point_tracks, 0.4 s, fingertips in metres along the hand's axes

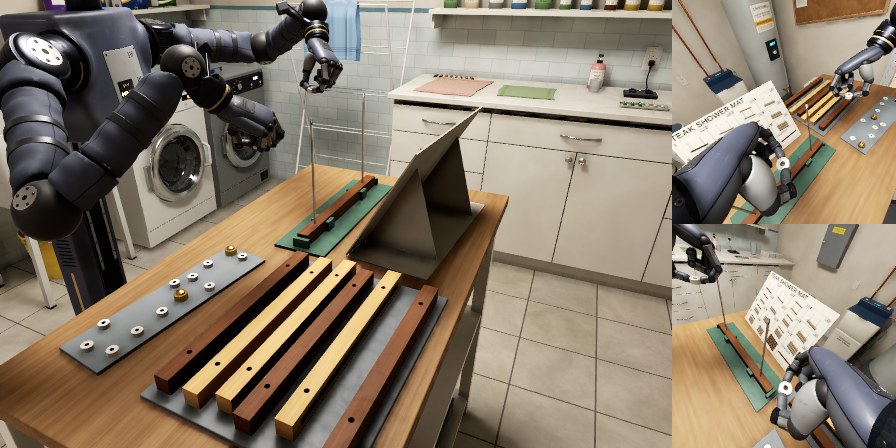R -154 -150 954, -2 64 77, 100 -3 5, 8, tips 18 30 106, 18 61 108, 6 44 64, -10 43 58, -22 41 52. L -60 -314 1149, -29 94 20, -63 -35 70, 6, tips 18 -31 107, 18 -61 108, 6 -45 62, -10 -42 56, -22 -42 51. Base. Camera 550, -1 -89 -46
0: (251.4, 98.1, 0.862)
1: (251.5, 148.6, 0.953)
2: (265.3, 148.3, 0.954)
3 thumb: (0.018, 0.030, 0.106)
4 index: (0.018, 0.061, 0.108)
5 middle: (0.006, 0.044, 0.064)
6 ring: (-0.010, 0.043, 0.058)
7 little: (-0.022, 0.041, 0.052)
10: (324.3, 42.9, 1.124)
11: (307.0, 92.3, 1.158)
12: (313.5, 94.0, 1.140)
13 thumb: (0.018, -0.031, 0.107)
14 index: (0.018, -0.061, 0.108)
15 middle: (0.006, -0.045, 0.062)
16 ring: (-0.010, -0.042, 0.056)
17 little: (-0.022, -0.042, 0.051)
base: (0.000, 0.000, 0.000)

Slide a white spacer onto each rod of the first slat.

0: (280.6, 67.7, 0.882)
1: (278.8, 120.0, 0.973)
2: (291.1, 119.7, 0.974)
3 thumb: (0.018, 0.031, 0.105)
4 index: (0.019, 0.057, 0.106)
5 middle: (0.006, 0.044, 0.065)
6 ring: (-0.010, 0.043, 0.057)
7 little: (-0.021, 0.041, 0.052)
10: (353.4, 34.7, 1.180)
11: (337.3, 82.3, 1.211)
12: (342.6, 83.4, 1.197)
13 thumb: (0.018, -0.037, 0.103)
14 index: (0.019, -0.052, 0.104)
15 middle: (0.006, -0.044, 0.063)
17 little: (-0.021, -0.042, 0.051)
